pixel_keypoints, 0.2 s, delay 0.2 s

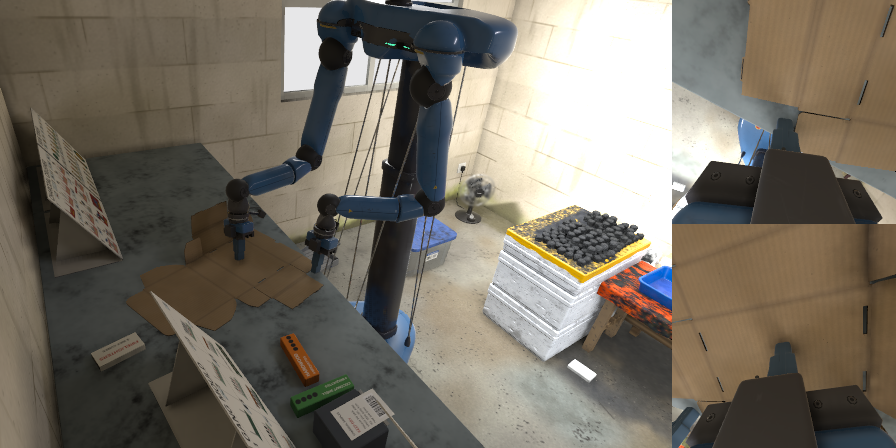R -322 106 1471, -4 95 30, -79 -22 57, 0. L -65 146 1445, -20 91 36, -79 -37 49, 0. Base. Camera 1739, 8 -85 -52

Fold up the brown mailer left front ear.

R402500505406552503400549507 L485517502476564502481568502 B500500500
